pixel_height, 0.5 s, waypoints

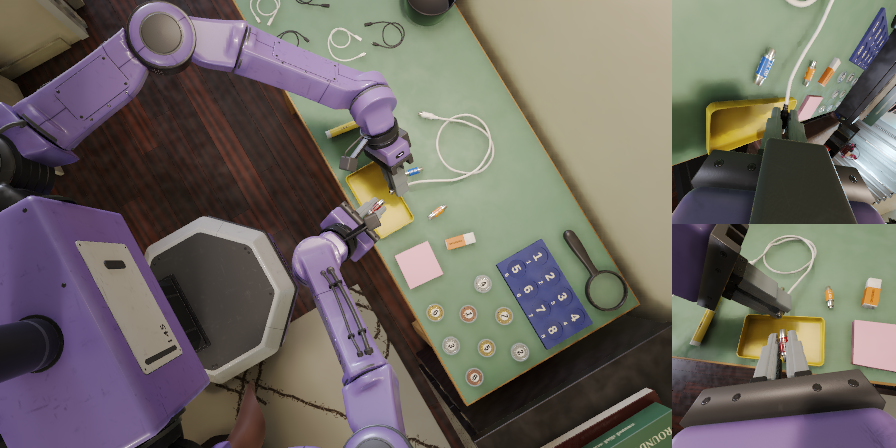R 68 935 100, 52 69 51, 69 0 -72, 13. L 116 942 146, 32 73 -60, 50 -67 -54, 11. Camera 998, -1 100 7, 100 1 0

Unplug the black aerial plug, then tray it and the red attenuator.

R377221063500490500487 L377191043543536460489
